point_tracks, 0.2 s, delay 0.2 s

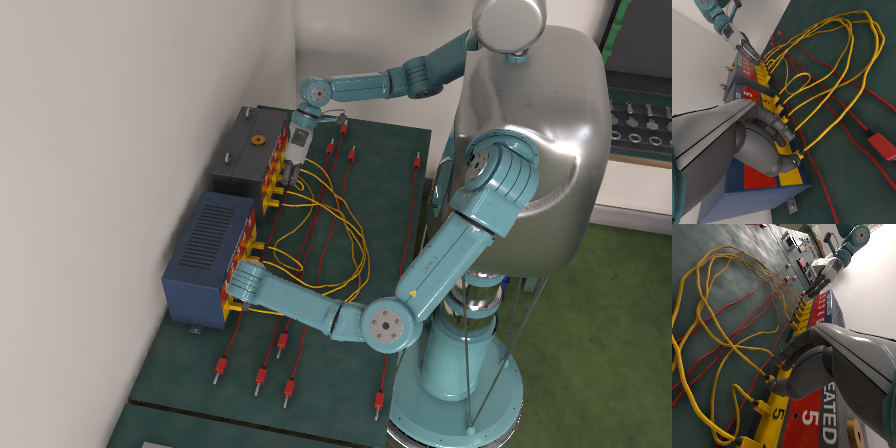R -112 -123 1716, -25 61 75, -26 71 -66, 23, tips 15 28 124, 24 65 125, 6 65 125. L -192 160 1461, -28 64 72, -8 73 -68, 23, tips 15 -28 124, 24 -66 125, 6 -65 125. Base. Camera 2048, 3 -68 -73
0: (300.6, 141.4, 1.625)
1: (293.2, 169.0, 1.730)
2: (288.2, 180.1, 1.702)
3: (0.015, 0.028, 0.124)
4: (0.024, 0.065, 0.125)
5: (0.006, 0.065, 0.125)
10: (256.8, 264.0, 1.375)
11: (244.4, 305.2, 1.447)
12: (247.7, 289.3, 1.476)
13: (0.015, -0.028, 0.124)
14: (0.024, -0.066, 0.125)
15: (0.006, -0.065, 0.125)
base: (0.000, 0.000, 0.000)

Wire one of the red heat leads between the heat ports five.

0: (323.7, 131.9, 1.635)
1: (312.2, 157.6, 1.741)
2: (303.2, 166.2, 1.714)
3: (0.015, 0.028, 0.125)
4: (0.024, 0.066, 0.125)
10: (277.6, 268.9, 1.347)
11: (259.7, 310.4, 1.415)
12: (257.6, 293.6, 1.441)
14: (0.023, -0.066, 0.125)
15: (0.006, -0.066, 0.126)
